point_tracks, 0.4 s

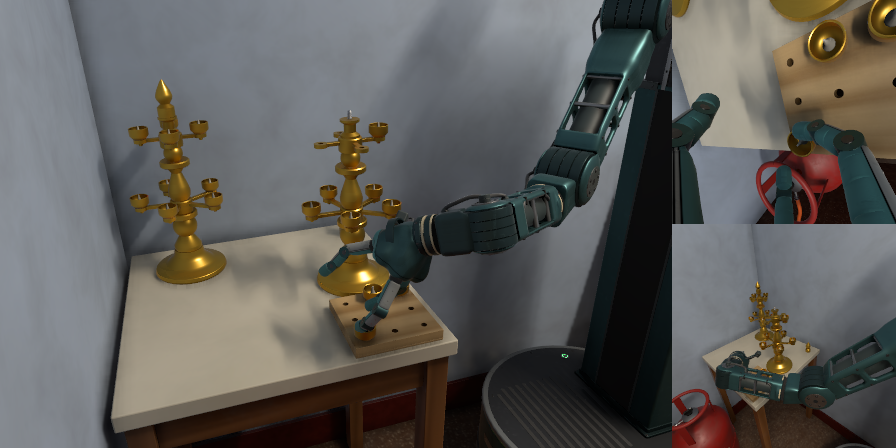R 43 126 838, -50 73 47, 73 65 -23, 82, tips 0 -80 153, 17 10 152, -42 24 152. Base. Camera 1252, -3 -91 -41
0: (403.9, 249.1, 0.781)
1: (338.6, 280.3, 0.849)
2: (385.6, 323.7, 0.826)
3: (0.000, -0.080, 0.153)
4: (0.017, 0.010, 0.152)
5: (-0.042, 0.024, 0.152)
base: (0.000, 0.000, 0.000)

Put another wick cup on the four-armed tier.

0: (404.1, 262.4, 0.792)
1: (339.7, 292.3, 0.860)
2: (385.8, 335.3, 0.837)
4: (0.016, 0.010, 0.152)
5: (-0.041, 0.024, 0.153)
